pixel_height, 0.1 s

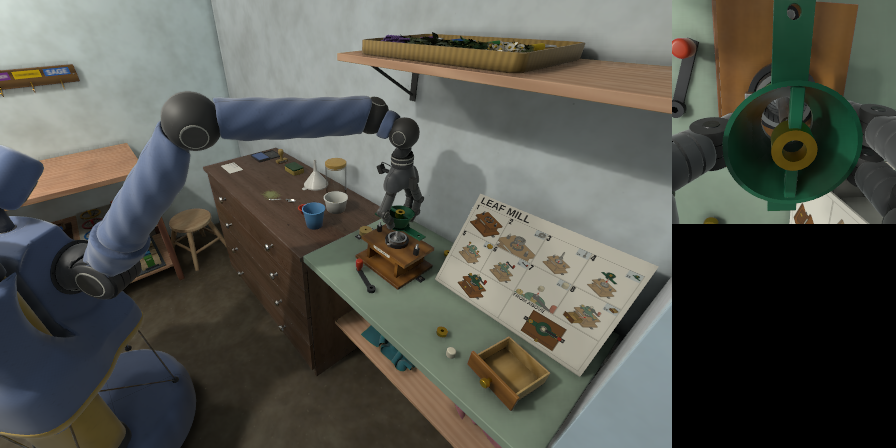R 179 528 806, 5 100 4, 79 -7 61, 49, tips 0 -34 175, 15 38 178, -15 38 178. Base. Camera 699, -1 56 83, 100 2 0

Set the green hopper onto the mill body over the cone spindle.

R397221159501500498485t500525492i500475494m500476494 B500500500
